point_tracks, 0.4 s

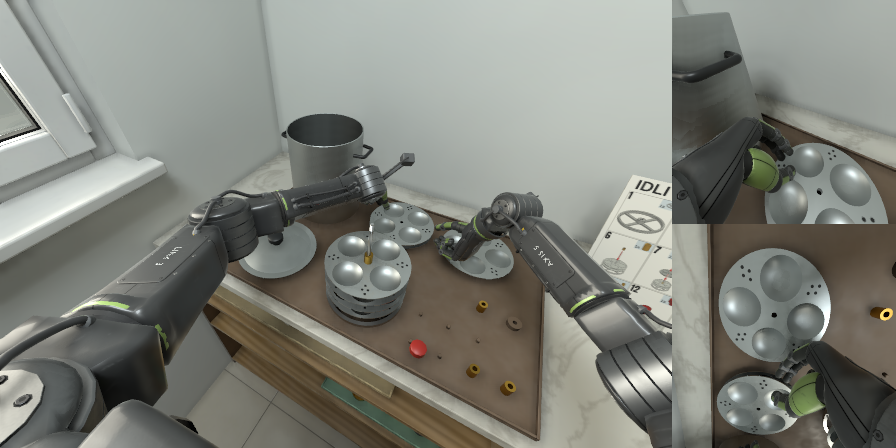R 269 27 727, -51 -20 84, 24 90 36, 19, tips 15 30 125, 24 63 125, 6 64 126, -10 40 66, -21 39 60. L 135 -59 797, 47 51 72, 34 64 -68, 12, tips 15 -33 124, 24 -60 125, 6 -60 125, -10 -40 66, -22 -39 59. Base. Camera 1440, 0 -73 -68
0: (483.8, 245.8, 0.626)
1: (438.7, 226.7, 0.720)
2: (440.3, 240.0, 0.734)
3: (0.015, 0.030, 0.125)
4: (0.024, 0.063, 0.125)
5: (0.006, 0.064, 0.126)
6: (-0.010, 0.040, 0.066)
7: (-0.021, 0.039, 0.060)
10: (366.0, 175.2, 0.711)
11: (385.5, 205.4, 0.786)
12: (380.2, 198.6, 0.808)
13: (0.015, -0.033, 0.124)
14: (0.024, -0.060, 0.125)
15: (0.006, -0.060, 0.125)
16: (-0.010, -0.040, 0.066)
17: (-0.022, -0.039, 0.059)
base: (0.000, 0.000, 0.000)

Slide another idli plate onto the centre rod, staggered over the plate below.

0: (483.1, 245.7, 0.626)
1: (438.1, 226.6, 0.720)
2: (439.7, 240.0, 0.733)
4: (0.024, 0.064, 0.125)
16: (-0.010, -0.040, 0.065)
17: (-0.021, -0.039, 0.059)
